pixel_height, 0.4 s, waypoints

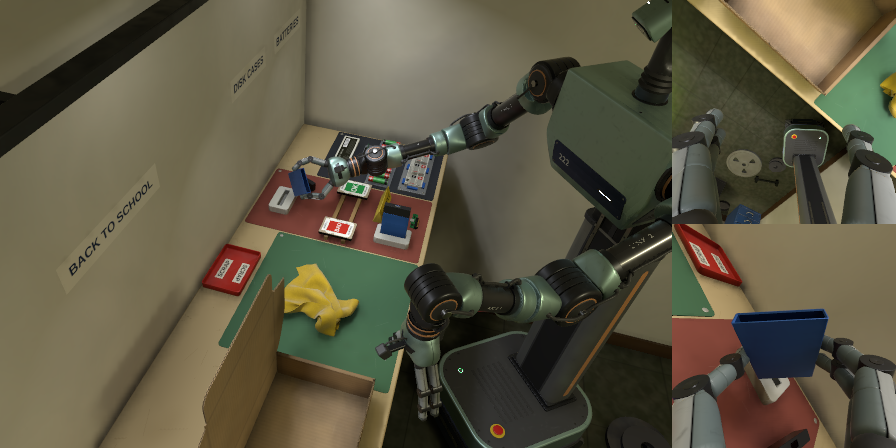R -48 993 1266, -95 23 -21, -31 -74 60, 69, tips 0 -45 145, 12 42 146, -12 42 146. L 186 861 536, 0 100 0, -35 0 94, 126, tips 0 75 145, 12 -74 147, -12 -74 147. Base. Camera 1090, 4 67 74, 100 -6 0

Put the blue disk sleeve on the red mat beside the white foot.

R298180097489510501485t500518498i500486498m500486498 L409375229 B500500500
